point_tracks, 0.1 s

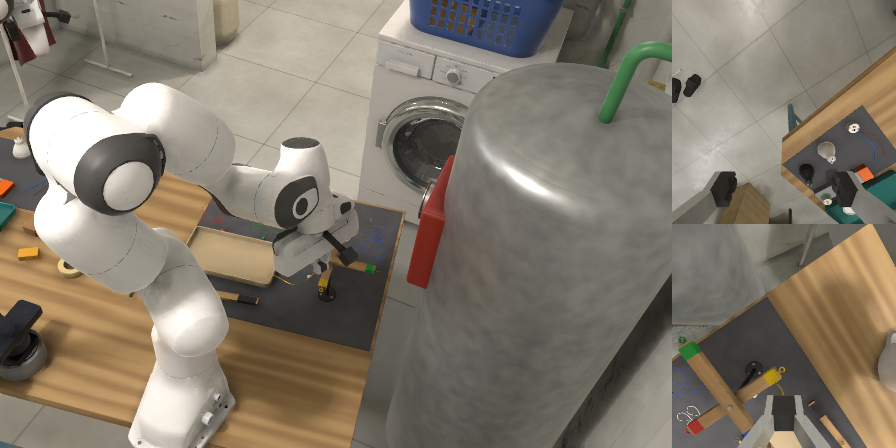R -31 86 1346, 12 83 54, -73 44 -52, 0. L -803 -472 1760, -3 66 75, 55 64 -54, 80. Camera 1218, 7 -69 -72
0: (312.0, 215.9, 1.282)
1: (323.5, 262.8, 1.351)
2: (316.3, 267.4, 1.341)
10: (20.9, 6.4, 1.670)
11: (41.3, 56.4, 1.733)
12: (30.1, 37.9, 1.787)

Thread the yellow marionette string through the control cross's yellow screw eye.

0: (311.0, 217.1, 1.283)
1: (322.6, 263.9, 1.353)
2: (315.4, 268.5, 1.343)
